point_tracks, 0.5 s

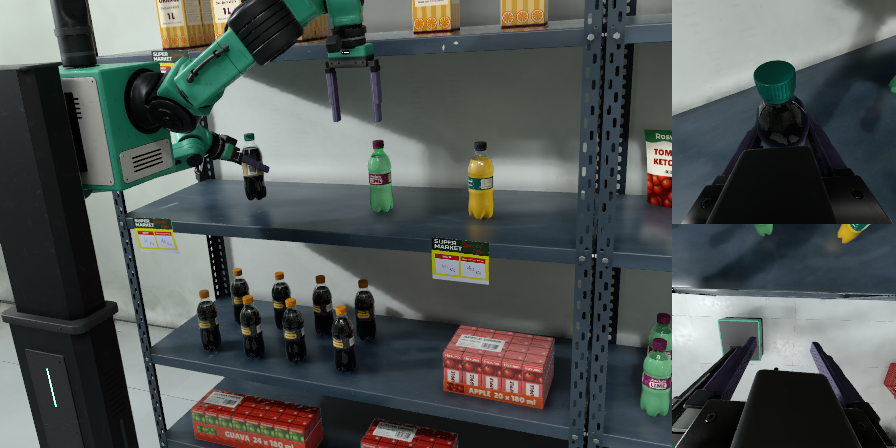R 42 -217 1315, 11 92 37, 88 8 -46, 80. L -213 -155 1781, 66 28 70, 68 17 -71, 56. Camera 1348, -8 -95 -31
0: (349.8, 53.7, 1.271)
1: (333.8, 114.5, 1.339)
2: (378.5, 114.7, 1.292)
10: (222.0, 150.2, 1.698)
11: (264.8, 167.7, 1.754)
12: (248.3, 164.6, 1.808)

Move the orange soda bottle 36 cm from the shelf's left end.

0: (366.4, 84.4, 1.304)
1: (364.2, 134.8, 1.400)
2: (402.1, 137.8, 1.335)
10: (190.7, 150.5, 1.720)
11: (233.5, 167.7, 1.778)
12: (219.0, 164.8, 1.829)
